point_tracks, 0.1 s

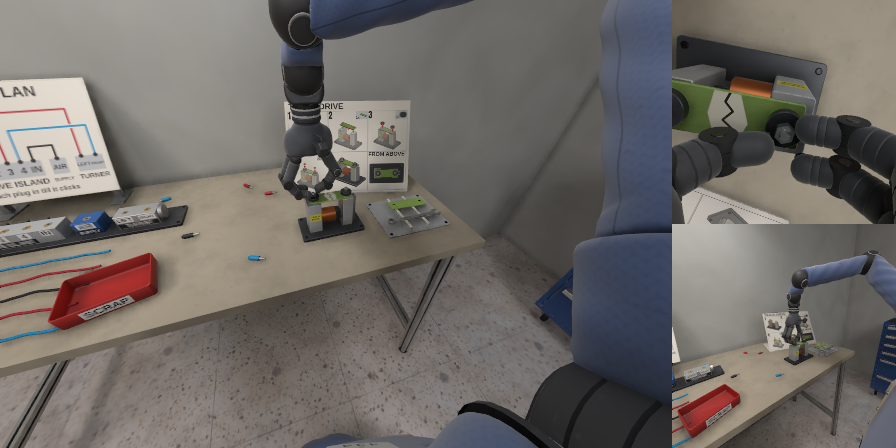R -62 -81 584, 0 76 65, -91 27 -32, 12, tips 0 -18 159, 15 17 161, -15 16 160. Base. Head -14 40. Camera 433, 0 -76 -65
0: (307.8, 146.6, 0.507)
1: (317.1, 190.4, 0.589)
2: (305.4, 193.2, 0.579)
3: (0.000, -0.018, 0.159)
4: (0.015, 0.017, 0.161)
5: (-0.015, 0.016, 0.160)
base: (0.000, 0.000, 0.000)
head: (-0.246, 0.697)

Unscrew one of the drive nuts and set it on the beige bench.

0: (309.1, 146.5, 0.507)
1: (318.6, 191.7, 0.585)
2: (306.2, 191.7, 0.585)
3: (0.000, -0.019, 0.159)
5: (-0.015, 0.015, 0.159)
